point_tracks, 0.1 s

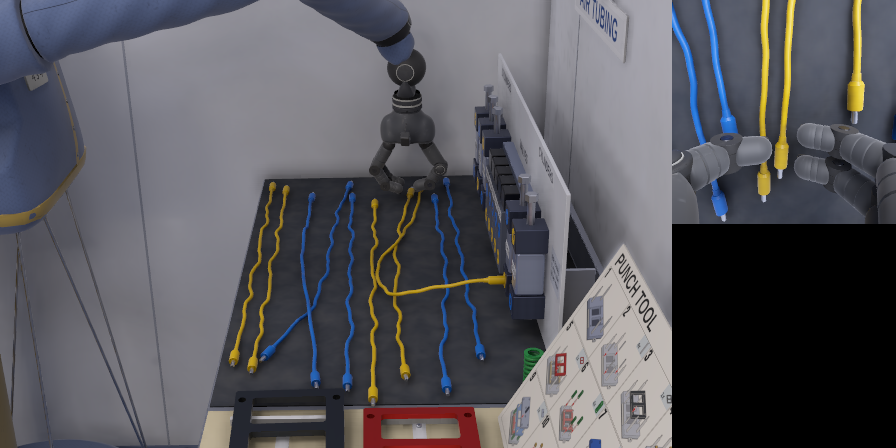R 151 -72 2139, 5 90 43, -98 -4 18, 20, tips 0 -22 159, 15 20 160, -15 20 160. Base. Camera 821, -3 -92 -40
0: (406.7, 134.4, 2.087)
1: (417.1, 188.7, 2.135)
2: (398.1, 188.0, 2.143)
3: (0.000, -0.022, 0.159)
4: (0.015, 0.020, 0.160)
5: (-0.015, 0.020, 0.160)
base: (0.000, 0.000, 0.000)

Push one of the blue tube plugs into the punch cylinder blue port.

0: (406.3, 140.0, 2.092)
1: (416.7, 194.0, 2.140)
2: (397.7, 193.3, 2.148)
